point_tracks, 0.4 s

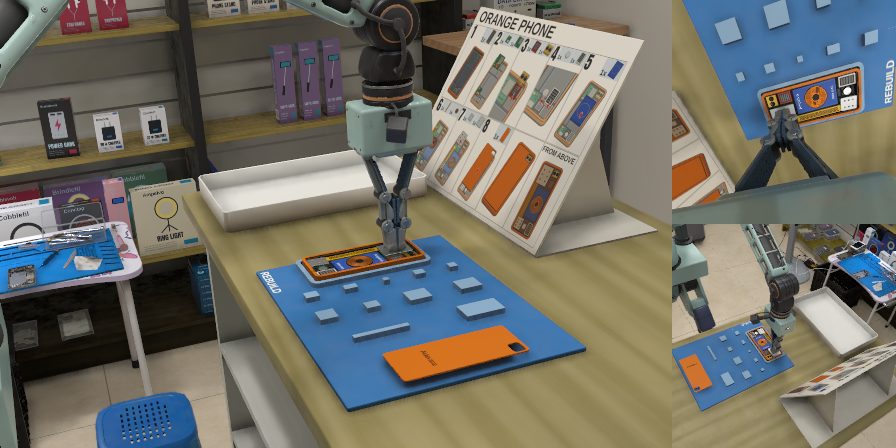R 77 15 1140, 7 93 36, -94 18 -28, 0. Camera 467, -7 -93 -36
0: (389.2, 147.4, 1.096)
1: (400.0, 233.2, 1.142)
2: (386.1, 235.9, 1.137)

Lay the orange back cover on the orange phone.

0: (390.0, 138.9, 1.081)
1: (414.3, 223.0, 1.134)
2: (373.2, 232.2, 1.114)
